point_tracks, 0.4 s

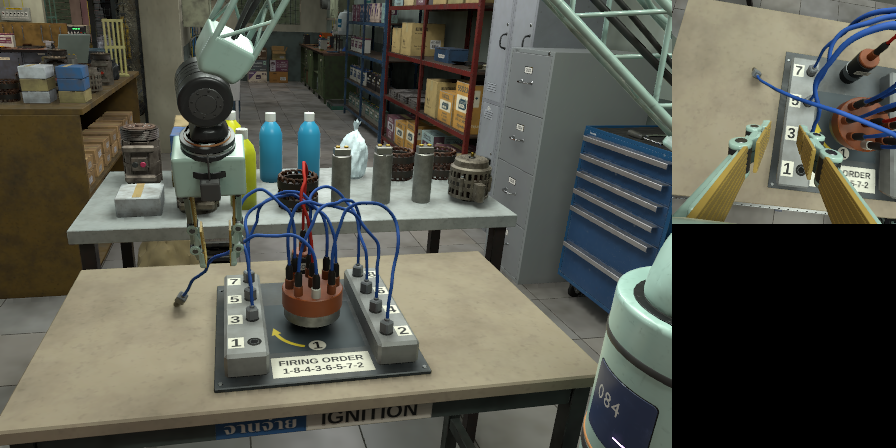R -229 55 1074, -7 77 63, 98 -5 17, 44. Base. Camera 655, 3 -94 -35
0: (212.4, 202.3, 0.998)
1: (199.9, 252.5, 1.068)
2: (233.6, 250.5, 1.079)
base: (0.000, 0.000, 0.000)

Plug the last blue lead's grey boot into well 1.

0: (194.7, 198.9, 1.070)
1: (179.7, 252.3, 1.119)
2: (211.3, 248.0, 1.144)
